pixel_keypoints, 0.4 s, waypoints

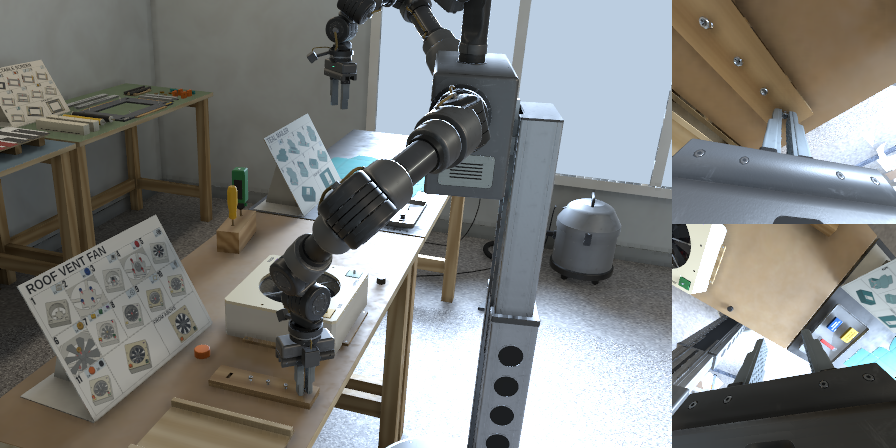R 9 -351 1990, -3 93 38, -48 -34 81, 48. L -66 338 1417, -4 93 37, 93 -10 35, 8. Base. Camera 878, 3 -93 -38

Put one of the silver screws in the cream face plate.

R504256500 L469654499473728498463731500 B500500500
